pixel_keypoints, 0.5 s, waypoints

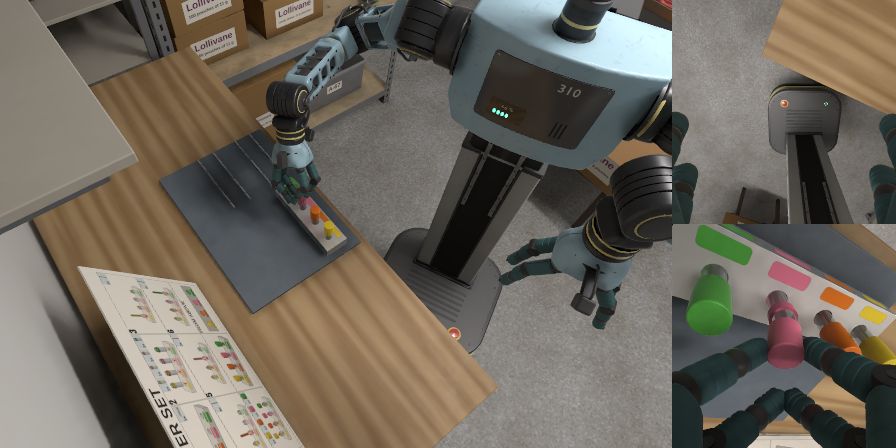R -91 -66 1055, 2 82 57, 91 22 -35, 16, tips 18 -15 130, 19 17 131, -19 5 130, -19 -5 130. L 309 91 658, -4 53 85, -88 -42 22, 112, tips 19 66 131, 19 -66 131, -19 -66 131, -19 66 131. Base. Camera 965, 4 -53 -85

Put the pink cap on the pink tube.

R456384502456454500464458504t500511496i500479491m500484491r500516491 L761533500 B500500500
